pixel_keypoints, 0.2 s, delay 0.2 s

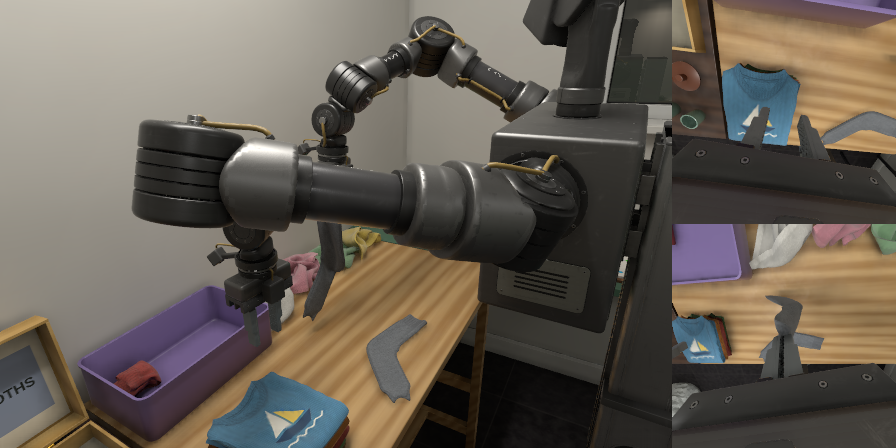R -12 -27 1008, -3 94 33, 39 -29 87, 4. L -125 189 780, 4 93 37, 63 -31 71, 40. Base. Camera 662, -4 -93 -37

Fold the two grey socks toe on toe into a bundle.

R494406501491486493492481501 L422568500 B500500500
